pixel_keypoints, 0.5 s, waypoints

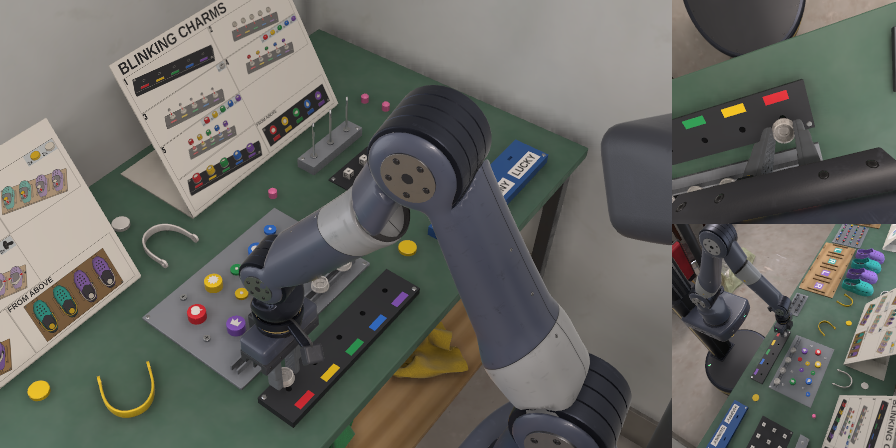R -75 215 1225, 1 71 71, -62 56 -55, 26. Base. Camera 1874, 0 -70 -71

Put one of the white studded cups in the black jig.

R447651502461714500443742503 B500500500
